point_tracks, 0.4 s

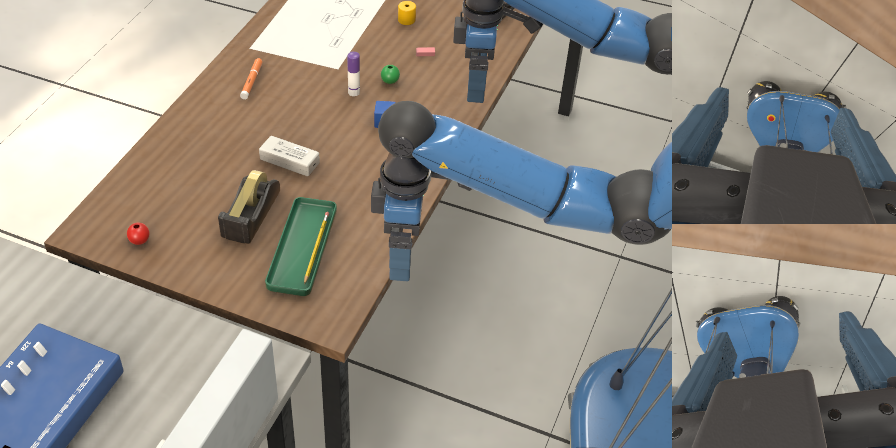R 249 -259 1825, 2 70 71, 14 -71 69, 94. L 98 33 1518, 2 70 71, 14 -71 69, 94. Base. Camera 1337, -2 -70 -71
0: (481.5, 18.7, 1.739)
1: (474.8, 96.3, 1.785)
2: (477.7, 56.8, 1.864)
10: (404.1, 185.8, 1.433)
11: (405.8, 218.1, 1.557)
12: (398.5, 274.4, 1.478)
base: (0.000, 0.000, 0.000)

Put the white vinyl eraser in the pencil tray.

0: (481.1, 18.9, 1.740)
1: (474.5, 96.5, 1.786)
2: (477.4, 57.0, 1.865)
10: (403.6, 186.0, 1.433)
11: (405.4, 218.3, 1.558)
12: (398.1, 274.5, 1.479)
base: (0.054, 0.000, 0.001)
